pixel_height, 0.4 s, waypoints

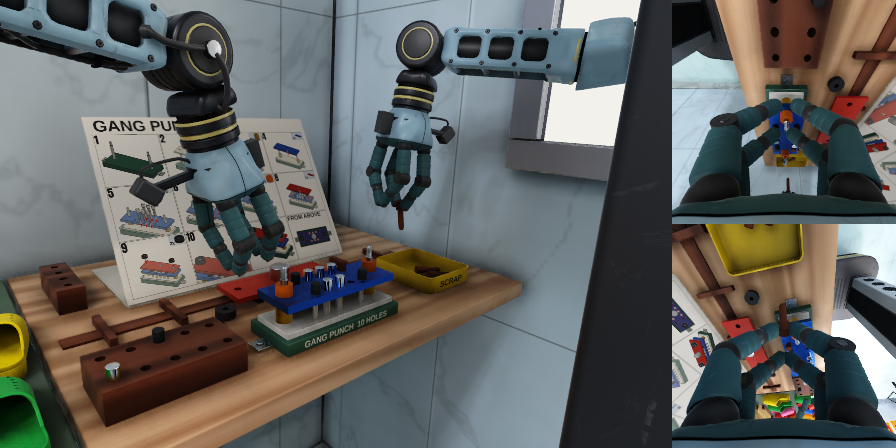R 90 135 682, -16 98 -10, 50 0 -87, 6, tips 19 -11 129, 19 11 131, -19 6 130, -19 -4 130. L -95 169 493, 21 96 20, -67 -1 75, 8, tips 19 14 130, 19 -10 129, -19 -11 129, -19 10 129. Base. Camera 295, 1 25 97, 100 -3 0

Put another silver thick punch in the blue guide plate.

R418199142508519484494t500522488i500461472m500465473r500535472 L154284120503500495511t500503501i500492503m500494502r500507502 B500500500
